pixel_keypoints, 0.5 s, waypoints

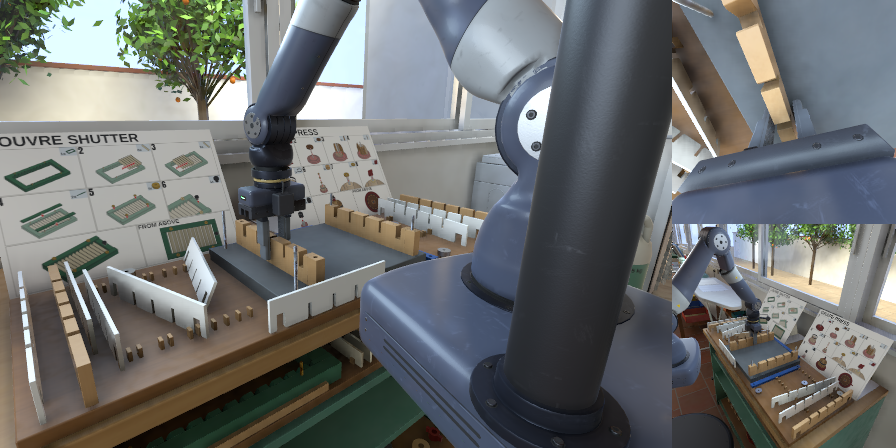R -113 48 691, -1 96 29, 76 -18 62, 28. Base. Camera 317, 2 -96 -29

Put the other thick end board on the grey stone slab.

R436437499434534512443530487 B500500500
